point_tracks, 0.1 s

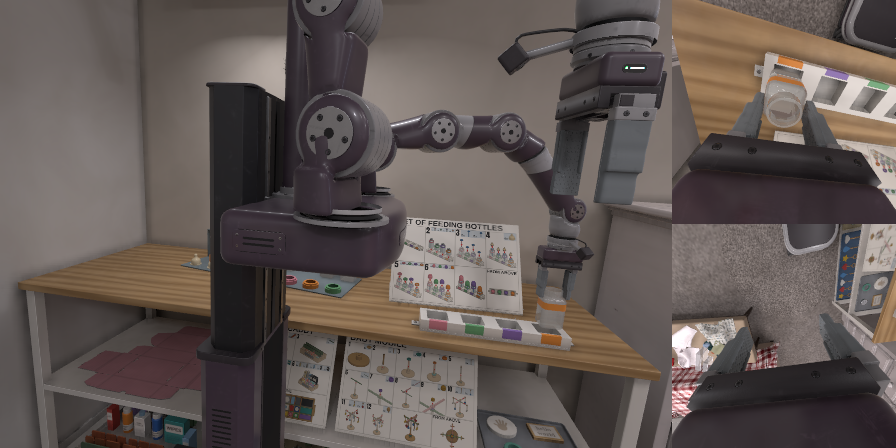R 264 -39 384, -5 98 17, 18 -16 97, 94. L 578 183 967, -6 98 18, -99 -8 14, 54. Base. Camera 455, 5 -98 -17
0: (606.2, 66.2, 0.363)
1: (616.5, 190.5, 0.329)
2: (562.3, 183.5, 0.439)
10: (559.6, 248.1, 0.946)
11: (537.4, 290.4, 0.973)
12: (567.0, 293.4, 0.962)
base: (0.000, 0.000, 0.000)

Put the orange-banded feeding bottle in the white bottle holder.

10: (558.6, 249.0, 0.945)
11: (538.3, 291.4, 0.971)
12: (563.9, 294.1, 0.962)
